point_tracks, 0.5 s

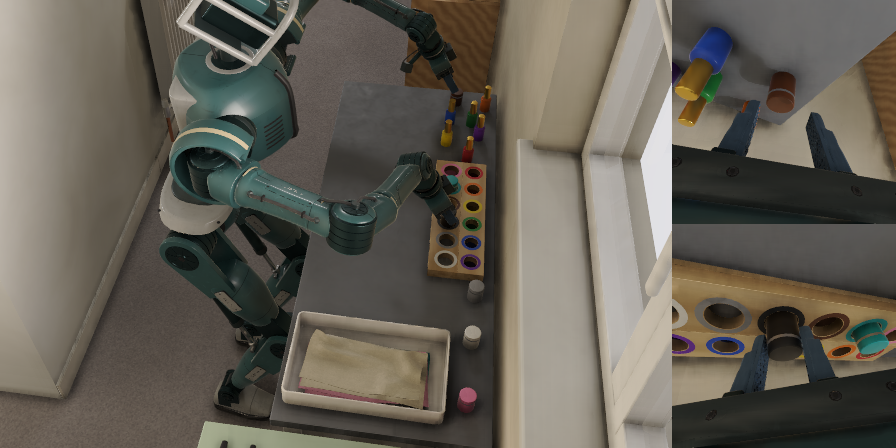R 261 -25 1824, 45 47 76, -33 -70 63, 33. L 312 -387 2121, 46 52 71, -16 -74 65, 50. Base. Camera 1399, 0 -67 -75
0: (428.3, 186.6, 1.733)
1: (451.5, 220.3, 1.808)
2: (441.9, 204.5, 1.841)
10: (433.4, 50.6, 2.036)
11: (446.6, 72.8, 2.144)
12: (453.2, 88.8, 2.099)
base: (0.000, 0.000, 0.000)

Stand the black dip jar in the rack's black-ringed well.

0: (427.9, 190.8, 1.742)
1: (447.9, 219.2, 1.827)
2: (444.3, 213.2, 1.840)
10: (433.4, 50.6, 2.036)
11: (446.5, 72.8, 2.144)
12: (453.2, 88.8, 2.099)
